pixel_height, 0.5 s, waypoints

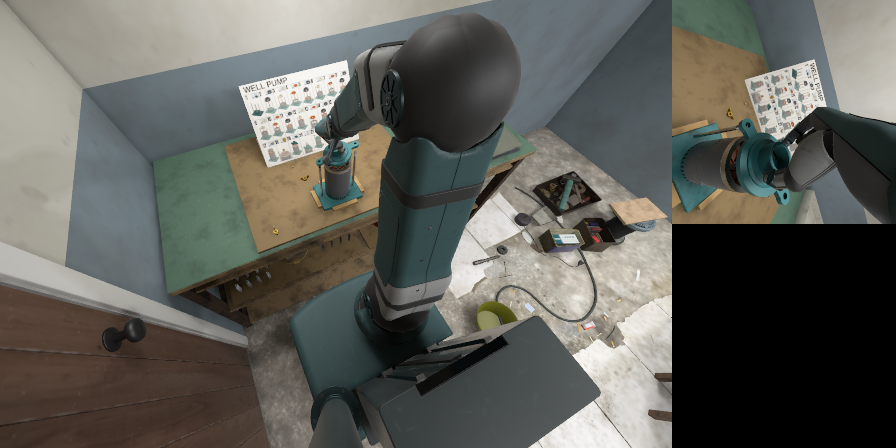R -2 545 593, 30 91 27, -67 0 74, 25, tips 15 18 125, 15 72 125, 6 45 63. Base. Head -24 60. Camera 797, 0 86 50, 100 0 0

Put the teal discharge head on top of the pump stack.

R336149234500500500484t498518496i502483496m500500500 B501500500 E500496
